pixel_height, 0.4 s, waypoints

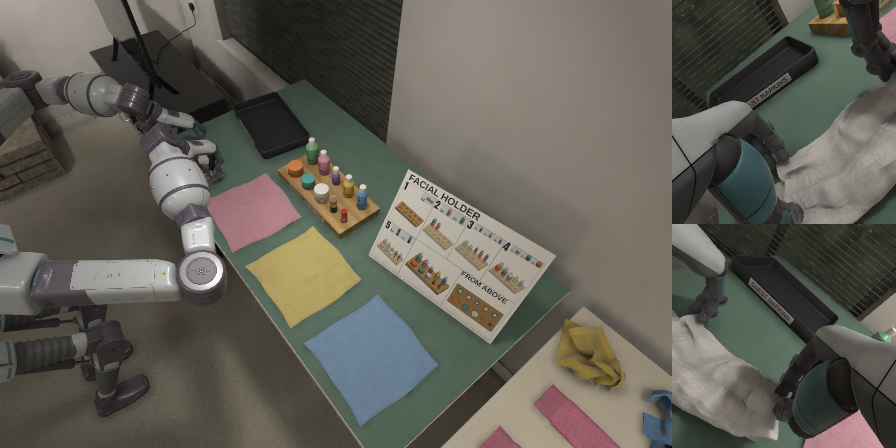R -450 996 986, 0 100 -1, 68 1 73, 0, tips 22 53 150, 29 72 154, 6 68 153. L -560 1024 1151, -1 100 0, -90 -1 -43, 56, tips 21 -20 153, 30 -96 155, 6 -96 154. Base. Camera 1054, -1 80 60, 100 1 0

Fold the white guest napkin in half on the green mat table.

R208171058t502520492i500483493m501493496 L189146025500500500501t500499500i500500500m500500500 B500500500
